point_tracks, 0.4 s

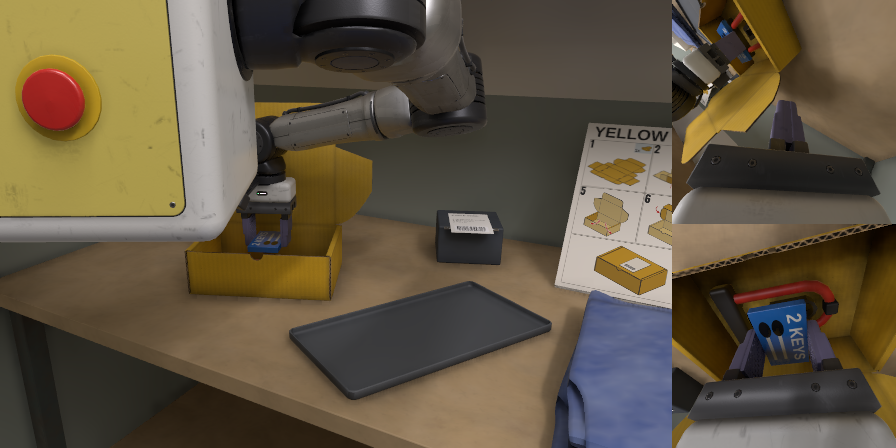R -120 23 1006, 1 95 31, -99 -3 13, 52. L -327 -94 1084, 71 69 14, -46 29 84, 0. Base. Camera 417, -1 -95 -31
0: (264.1, 169.3, 0.969)
1: (287.3, 236.5, 1.002)
2: (247.4, 235.1, 1.011)
10: (115.3, 128.6, 1.067)
11: (162.2, 175.7, 1.093)
12: (164.4, 171.9, 1.076)
base: (0.000, 0.000, 0.000)

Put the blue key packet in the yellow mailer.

0: (264.9, 192.8, 0.981)
1: (291.7, 258.6, 1.013)
2: (244.5, 256.8, 1.023)
10: (115.3, 128.7, 1.067)
11: (162.3, 175.8, 1.093)
12: (164.4, 171.9, 1.076)
